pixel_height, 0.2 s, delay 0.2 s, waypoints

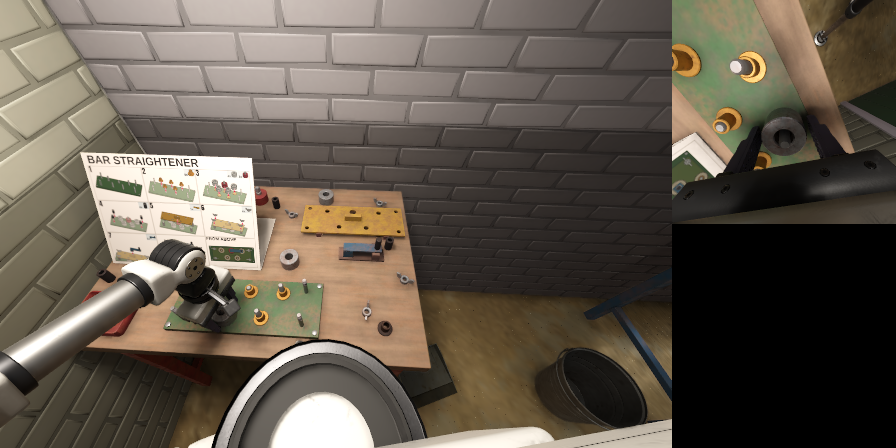R -265 589 228, 1 100 0, -30 0 -95, 63. Base. Camera 629, 0 76 65, 100 0 0

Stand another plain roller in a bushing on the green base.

R221310050500500501500 B500500500
